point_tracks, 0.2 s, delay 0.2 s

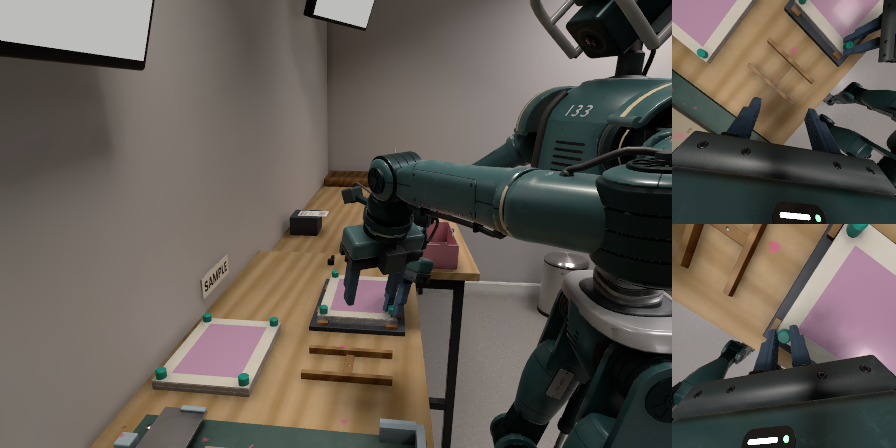R 120 177 926, -24 97 10, -61 -23 76, 17. L 55 107 694, -12 81 58, 93 -11 35, 62. Base. Camera 482, 0 -96 -28
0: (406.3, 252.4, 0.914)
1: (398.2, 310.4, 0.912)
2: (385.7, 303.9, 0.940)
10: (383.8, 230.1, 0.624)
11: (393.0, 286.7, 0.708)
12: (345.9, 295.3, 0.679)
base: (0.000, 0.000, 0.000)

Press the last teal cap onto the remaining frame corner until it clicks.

0: (406.3, 247.4, 0.911)
1: (395.3, 304.1, 0.915)
2: (388.5, 300.7, 0.930)
10: (383.7, 230.4, 0.624)
11: (392.9, 287.0, 0.708)
12: (345.9, 295.6, 0.679)
